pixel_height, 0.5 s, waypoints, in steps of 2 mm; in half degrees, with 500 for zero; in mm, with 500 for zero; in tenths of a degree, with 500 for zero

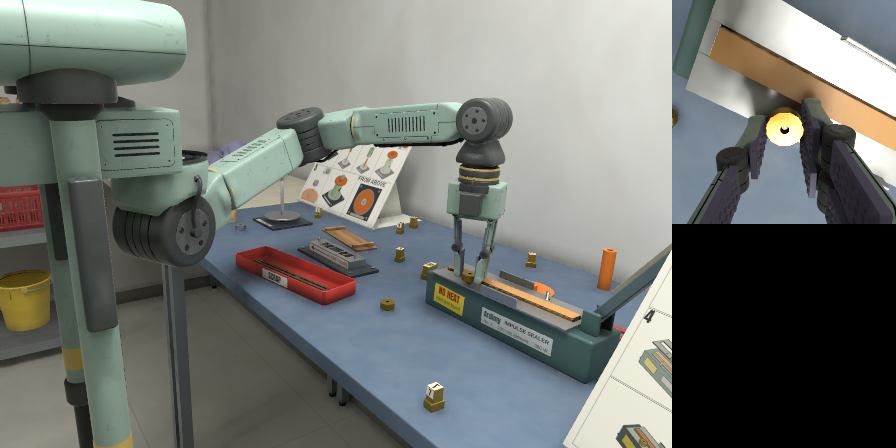R 234 296 814, 0 100 0, 87 0 -49, 24. Base. Camera 1246, 1 27 96, 100 -2 0

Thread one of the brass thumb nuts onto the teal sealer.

R469268474500630500492 B500500500
